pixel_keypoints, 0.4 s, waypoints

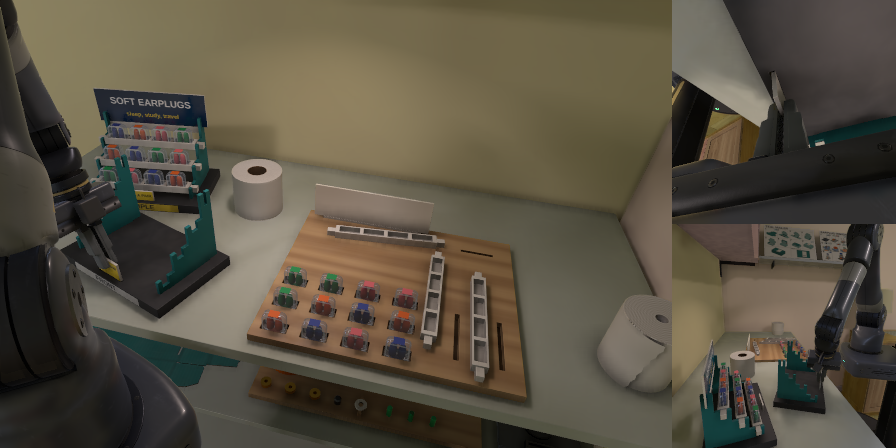R -389 60 786, 25 88 40, 53 -47 70, 4. Base. Camera 1320, 5 -81 -58

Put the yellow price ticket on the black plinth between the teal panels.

R239466510266566507280553512
